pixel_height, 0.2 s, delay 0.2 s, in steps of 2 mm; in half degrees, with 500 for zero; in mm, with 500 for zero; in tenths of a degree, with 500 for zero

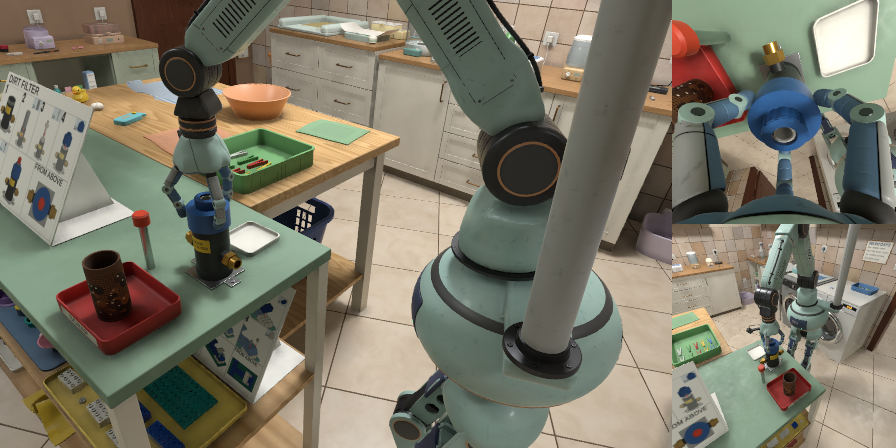R -214 410 703, 0 100 0, 100 0 8, 73, tips 0 -44 146, 39 23 146, -38 23 146. Base. Camera 1391, 3 52 86, 100 -5 0

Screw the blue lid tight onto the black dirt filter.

R207211490500500500514t500492500i506504500m494502500 B500500500
